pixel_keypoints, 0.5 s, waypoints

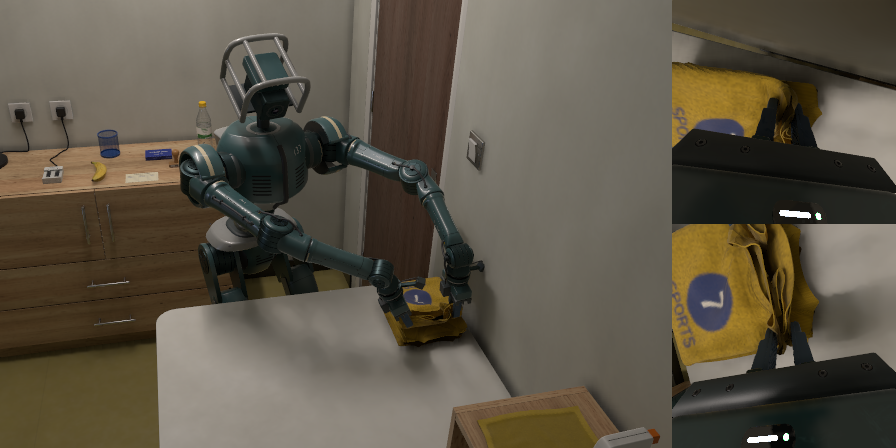R 201 270 1938, 39 67 64, 23 60 -77, 20. L 343 249 1986, 4 78 62, 24 60 -76, 19. Base. Camera 2077, 3 -86 -51

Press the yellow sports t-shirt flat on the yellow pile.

R555601499567630501574652492 L620578500622636492614616501 B500500500
